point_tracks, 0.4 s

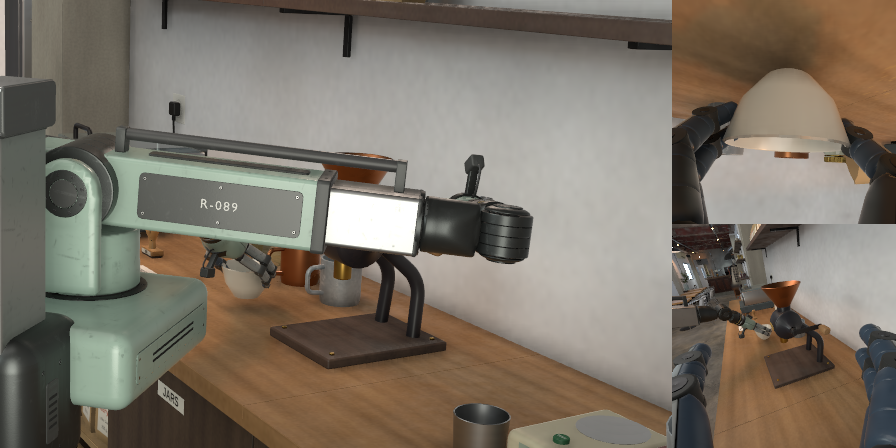R 138 -25 1561, -25 -15 96, 96 7 27, 126, tips 0 -75 146, 12 74 147, -12 74 147. L -172 94 2159, 33 55 76, -86 -15 48, 83, tips 0 53 146, 12 -46 147, -12 -48 147. Camera 625, 5 -98 -21
0: (465.3, 217.7, 1.446)
1: (384.1, 201.2, 1.541)
2: (482.4, 209.3, 1.580)
3: (0.000, -0.075, 0.146)
4: (0.012, 0.074, 0.147)
5: (-0.012, 0.074, 0.147)
10: (220.4, 238.0, 2.068)
11: (224.0, 267.3, 2.184)
12: (268.2, 276.5, 2.134)
13: (0.000, 0.053, 0.146)
14: (0.012, -0.046, 0.147)
15: (-0.012, -0.048, 0.147)

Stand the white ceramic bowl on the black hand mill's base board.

0: (465.2, 217.5, 1.446)
1: (384.0, 201.2, 1.541)
2: (482.3, 209.2, 1.580)
10: (221.8, 230.2, 2.055)
11: (228.5, 260.7, 2.168)
12: (266.6, 268.5, 2.125)
13: (0.000, 0.031, 0.145)
14: (0.012, -0.027, 0.145)
15: (-0.012, -0.028, 0.145)
